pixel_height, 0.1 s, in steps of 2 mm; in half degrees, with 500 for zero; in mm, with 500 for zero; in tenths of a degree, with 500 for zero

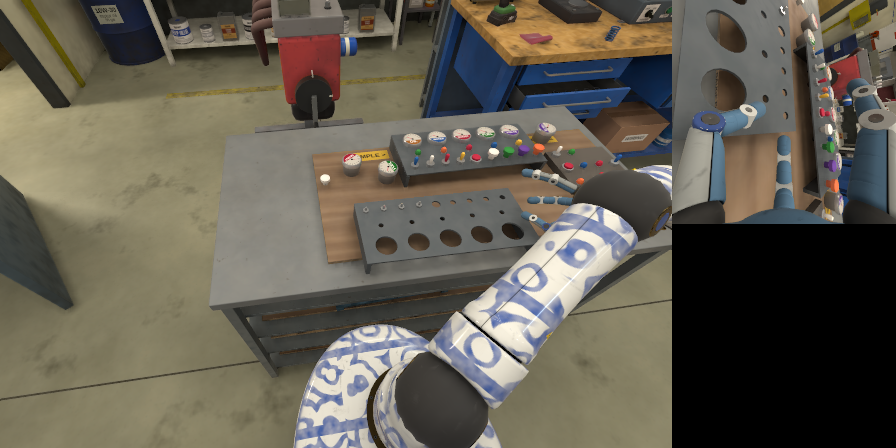R 465 572 497, -71 48 51, 31 -43 84, 82, tips 0 -32 146, 71 41 146, -28 16 147. Base. Camera 1543, 0 80 60, 100 0 0

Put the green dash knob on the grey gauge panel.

R530201483504502503501t500500500i500500500m500500500 B500500500
